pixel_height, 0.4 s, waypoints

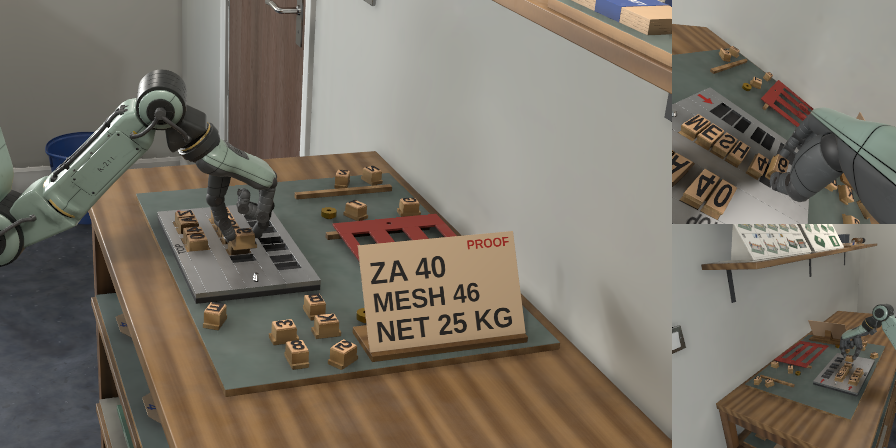R -108 737 1605, 3 100 1, 96 -3 29, 13, tips 20 34 148, 21 77 150, 8 54 76, -13 51 68. Base. Camera 819, 2 41 91, 100 -5 0

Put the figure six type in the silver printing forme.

R243240063500500500487t501514496i502486496m500500501r500500500 B500500500
